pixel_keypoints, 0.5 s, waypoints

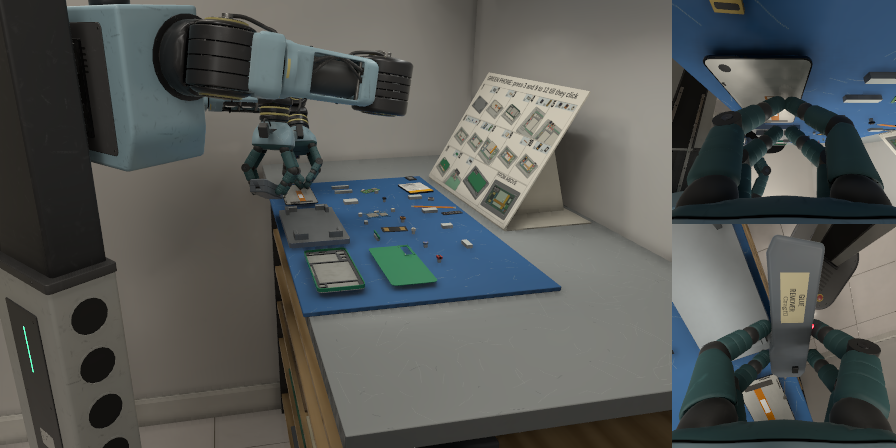R -131 -73 1194, -4 99 9, -99 -5 12, 32, tips 19 -19 130, 19 29 131, -19 32 133, -19 -21 131. L -75 -101 1363, 14 93 -34, 98 -8 17, 0, tips 18 8 130, 19 -6 129, -19 -8 131, -19 9 131. Base. Camera 401, -1 -94 -33

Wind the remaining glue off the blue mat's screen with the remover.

R437357499445446499427444498t500513495i500481495m500491499r500508498 L461369500472436501461438500t500501501i500497502m500500500r500500500 B500500500
